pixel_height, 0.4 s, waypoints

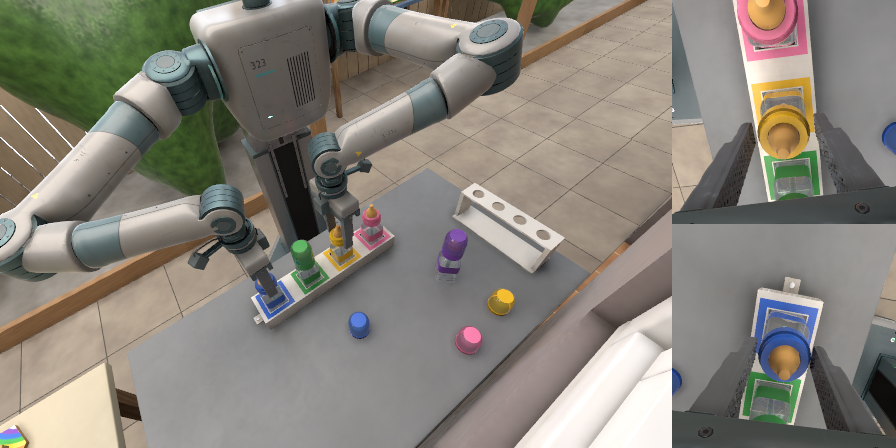R -235 623 355, 0 100 0, -61 0 79, 56. L -54 624 483, 0 100 0, 60 0 -80, 62. Base. Camera 760, -8 76 64, 99 10 0

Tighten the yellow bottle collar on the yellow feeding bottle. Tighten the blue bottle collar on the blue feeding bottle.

R264281133500454500510 L339235132499454500500
